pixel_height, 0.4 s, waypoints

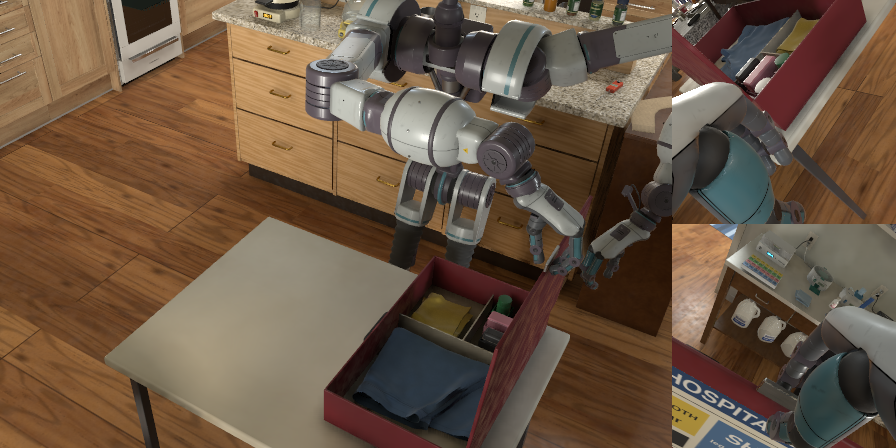R 429 919 1108, 0 100 1, 85 0 -53, 16, tips 22 40 154, 29 76 154, 6 76 155. L 697 1246 1436, 0 100 0, 88 0 47, 40, tips 21 -28 153, 30 -89 154, 6 -89 154. Base. Camera 1360, 1 60 80, 100 -1 0

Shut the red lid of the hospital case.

R542256442499500498499t500500500i500500500m500500500 L598275115500500500499t500501500i500500500m500500500 B500500500
